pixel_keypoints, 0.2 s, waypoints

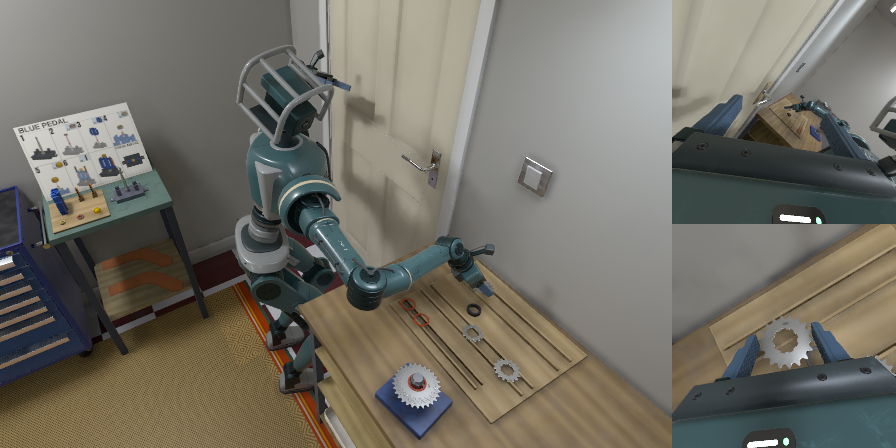R 441 177 1292, 63 54 56, 17 61 -78, 73. L 12 -507 1579, 79 45 -42, -53 17 -83, 110. Base. Camera 1063, -1 -75 -66

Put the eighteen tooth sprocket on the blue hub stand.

R617566476634584469642615472 L477279500 B500499500
